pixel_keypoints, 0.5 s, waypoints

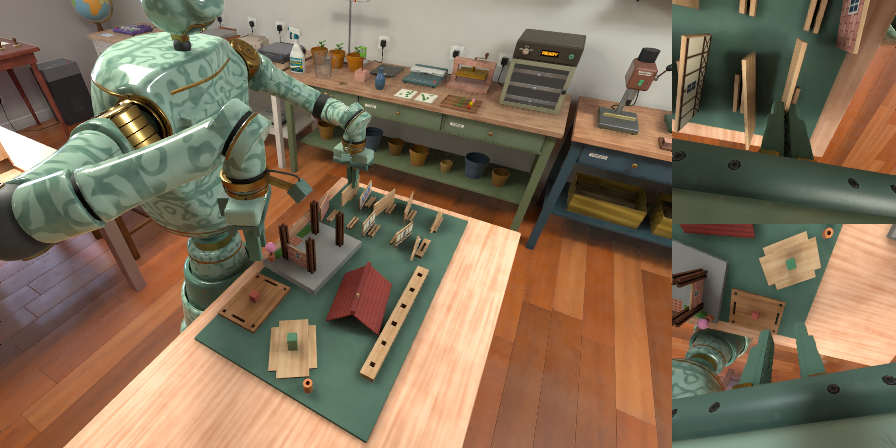R -134 39 628, -2 77 64, -2 64 -77, 24. L 52 -126 1143, 0 77 64, -87 -32 38, 3. Base. Camera 710, 1 -77 -64

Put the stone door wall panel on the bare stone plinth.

R412446500 L494350334492412345497414347 B500500500
